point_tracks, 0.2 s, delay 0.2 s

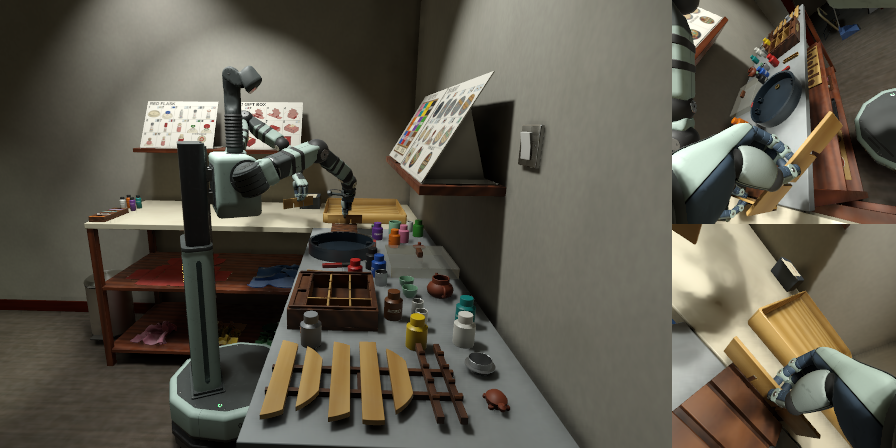R 42 -40 1865, -2 97 25, 2 -25 97, 0, tips 13 33 104, 18 46 104, 3 46 102, -9 34 56. L -171 -114 1789, -9 95 29, -60 -28 75, 0, tips 13 -33 104, 18 -47 104, 3 -46 102, -8 -34 56. Base. Camera 1282, 1 -97 -25
0: (344.6, 189.6, 1.835)
1: (343.9, 215.1, 1.855)
2: (343.9, 214.0, 1.875)
3: (0.013, 0.033, 0.104)
4: (0.018, 0.046, 0.104)
5: (0.003, 0.046, 0.102)
6: (-0.009, 0.034, 0.056)
10: (299.1, 171.8, 1.755)
11: (296.3, 197.3, 1.797)
12: (298.7, 198.4, 1.782)
13: (0.013, -0.033, 0.104)
14: (0.018, -0.047, 0.104)
15: (0.003, -0.046, 0.102)
16: (-0.008, -0.034, 0.056)
base: (0.000, 0.000, 0.000)

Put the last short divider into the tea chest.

0: (345.4, 175.4, 1.812)
1: (344.7, 201.4, 1.832)
2: (344.5, 200.6, 1.851)
3: (0.014, 0.044, 0.100)
4: (0.018, 0.041, 0.101)
5: (0.004, 0.041, 0.099)
6: (-0.009, 0.034, 0.055)
10: (299.0, 171.7, 1.754)
11: (296.2, 197.3, 1.797)
12: (298.6, 198.3, 1.782)
13: (0.014, -0.044, 0.100)
14: (0.018, -0.041, 0.102)
15: (0.004, -0.041, 0.099)
